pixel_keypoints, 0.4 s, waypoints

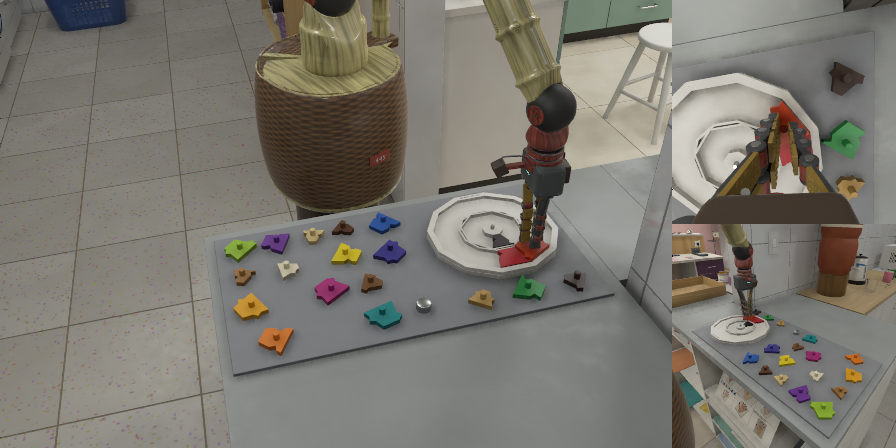R 382 24 1359, 6 80 60, 10 59 -80, 10. Base. Camera 922, -6 -79 -60

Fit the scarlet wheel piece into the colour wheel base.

R702443502690509506699530498 B500500500
